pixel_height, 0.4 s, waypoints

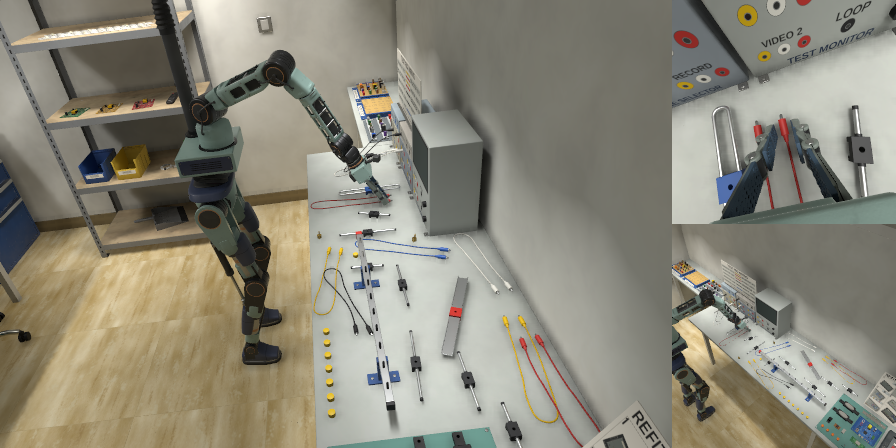R 86 970 1644, 51 86 0, -1 0 -100, 26. Base. Camera 994, -6 55 84, 99 10 0

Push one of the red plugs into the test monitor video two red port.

R382197023500500501474 B500500500
